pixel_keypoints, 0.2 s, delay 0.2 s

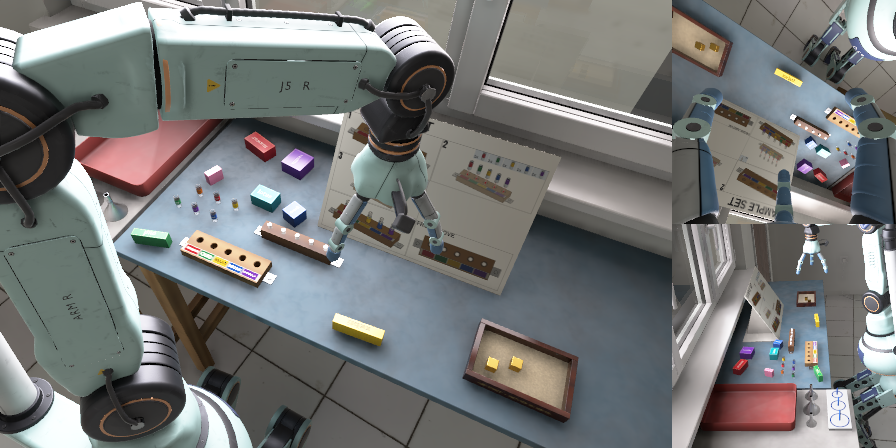R 64 2 651, -2 62 78, -91 -33 24, 142, tips 0 -82 147, 71 41 147, -71 41 147. Base. Camera 830, 2 -62 -78

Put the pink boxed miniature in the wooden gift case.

R530398553569513549482463542t500513500i489493500m511493500 B500500500
